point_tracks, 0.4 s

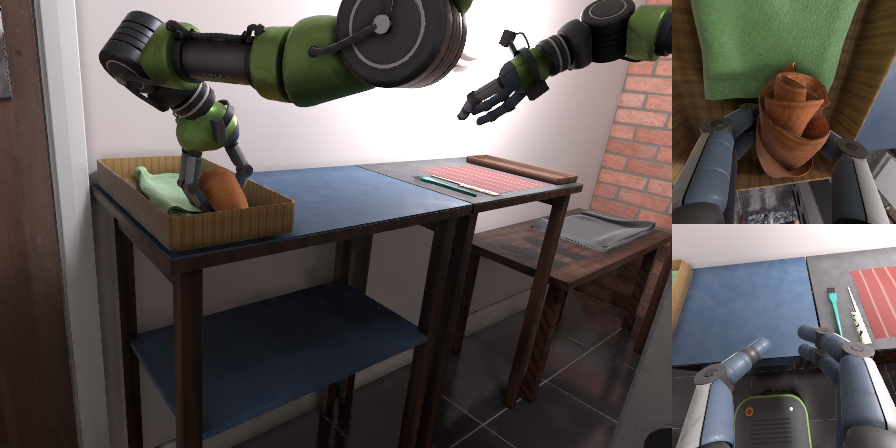R 252 -203 849, -52 41 75, 78 -14 62, 30, tips 0 -24 146, 12 23 147, -12 23 147. L -178 -34 716, 6 90 42, 78 -31 55, 19, tips 0 18 145, 12 -18 147, -12 -18 147. Base. Camera 1026, 9 -94 -32
0: (527.4, 69.4, 0.759)
1: (464.4, 112.2, 0.833)
2: (480.7, 112.5, 0.864)
3: (0.000, -0.024, 0.146)
4: (0.012, 0.023, 0.147)
5: (-0.012, 0.023, 0.147)
10: (206.4, 123.5, 0.665)
11: (231.3, 197.4, 0.726)
12: (208.1, 204.5, 0.705)
13: (0.000, 0.018, 0.145)
14: (0.012, -0.018, 0.147)
15: (-0.012, -0.018, 0.147)
base: (0.000, 0.000, 0.000)

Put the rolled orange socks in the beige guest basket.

0: (527.5, 69.5, 0.759)
1: (464.5, 112.2, 0.833)
2: (480.7, 112.5, 0.864)
5: (-0.012, 0.023, 0.146)
10: (200.2, 126.7, 0.660)
11: (226.1, 200.3, 0.722)
12: (204.2, 207.4, 0.703)
13: (0.000, 0.017, 0.146)
14: (0.012, -0.017, 0.147)
15: (-0.012, -0.016, 0.146)
